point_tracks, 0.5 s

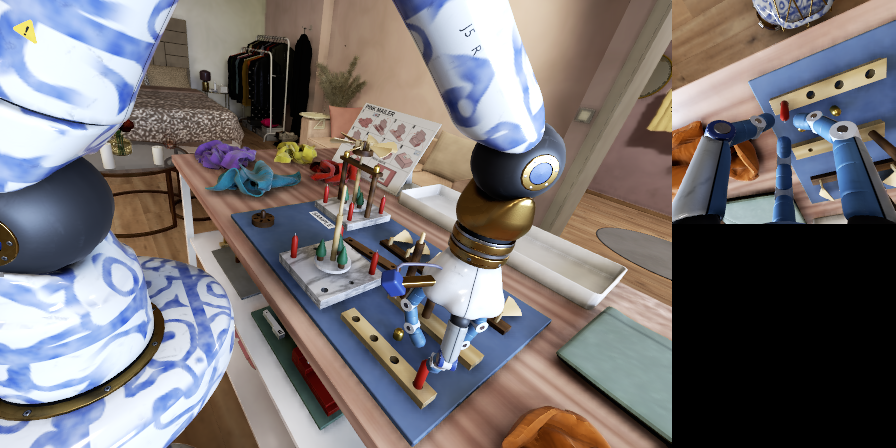R 128 162 394, -14 87 46, 26 -42 87, 26, tips 0 -21 146, 18 11 146, -18 11 146. Base. Camera 408, 14 -87 -47
0: (465.0, 273.9, 0.338)
1: (433.8, 361.9, 0.374)
2: (433.1, 334.5, 0.414)
3: (0.000, -0.021, 0.146)
4: (0.018, 0.011, 0.146)
5: (-0.018, 0.011, 0.146)
base: (0.000, 0.000, 0.000)

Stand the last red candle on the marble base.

0: (454.8, 292.7, 0.352)
1: (425.4, 375.7, 0.388)
2: (425.8, 347.5, 0.428)
5: (-0.019, 0.011, 0.146)
